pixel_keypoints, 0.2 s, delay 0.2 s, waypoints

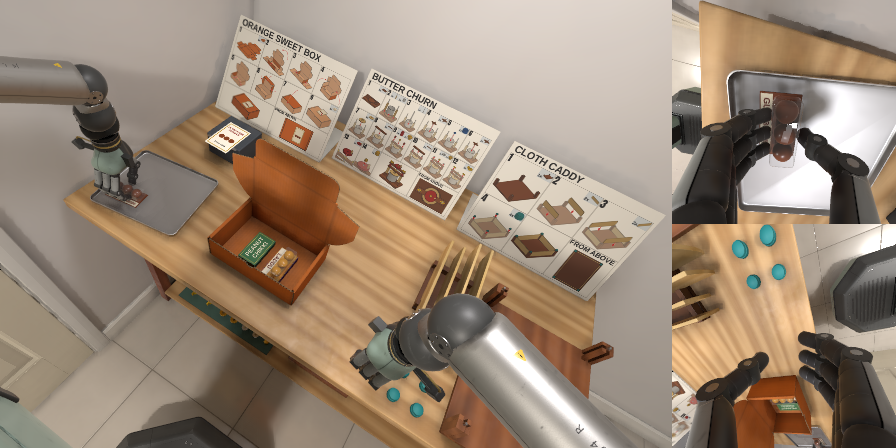R 78 242 673, -18 40 90, -70 59 -40, 34, tips 0 -27 145, 23 25 147, 0 25 146, -23 25 146. L -556 -99 949, -18 59 79, 33 -72 61, 27, tips 0 24 145, 23 -21 147, 0 -21 147, -23 -22 146. Base. Camera 828, 19 -58 -79

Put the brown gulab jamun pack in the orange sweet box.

R562682500551674501530709498t500500500i500500500m500500500r500500500 L275382480293429477285441486t500486496i500507498m500508498r500506499 B500499500
